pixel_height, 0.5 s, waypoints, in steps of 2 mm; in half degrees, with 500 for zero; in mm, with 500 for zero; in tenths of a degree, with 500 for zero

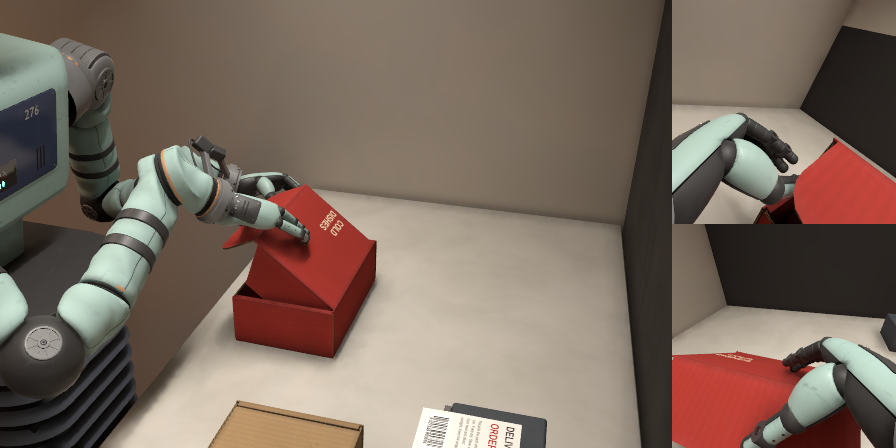R -92 514 1036, 20 70 69, 94 6 -34, 81, tips 13 -9 104, 17 86 105, 4 88 105. L -61 547 1187, 73 34 -60, -63 0 -77, 14, tips 13 -24 104, 18 -50 106, 3 -50 105. Base. Camera 1467, 0 44 90, 100 0 0

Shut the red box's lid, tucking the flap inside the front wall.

R275227476500500500493t499506501i500496501m500496500 L322184468500531499513t500504501i500491499m500491500 B500500500
